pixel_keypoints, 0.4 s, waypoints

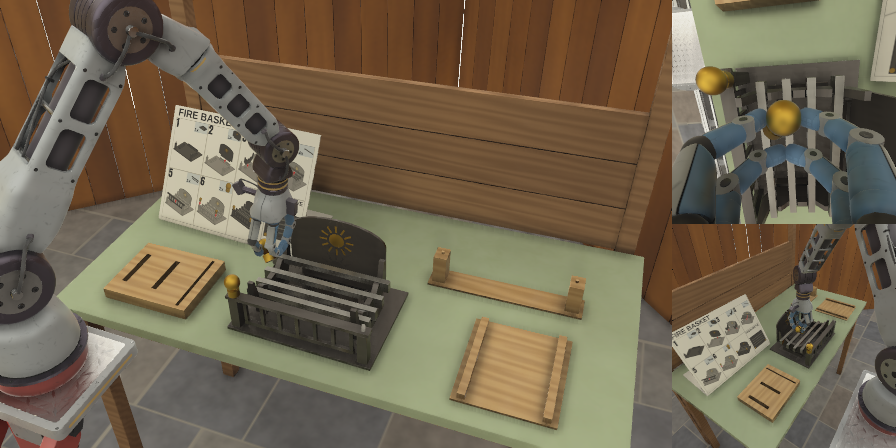R -133 48 1437, -6 80 59, 43 -52 74, 26, tips 19 -21 146, 18 21 146, -18 7 142, -18 -5 141. Base. Camera 1057, -4 -80 -59

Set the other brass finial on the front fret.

R469515440457565472469553458t500518493i500476490m500492497r500508497 B500500500
